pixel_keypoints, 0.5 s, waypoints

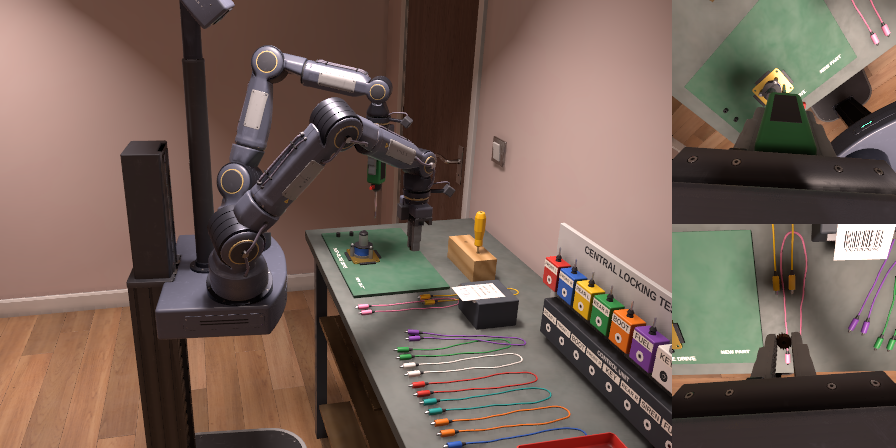R 202 54 1680, -1 93 36, 27 35 -90, 16. L 117 -159 1841, -1 93 36, -55 30 -78, 42. Base. Camera 830, 1 -93 -36

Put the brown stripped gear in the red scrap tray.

R578464499574527495578532503 L541354499535418501544412497 B534358538
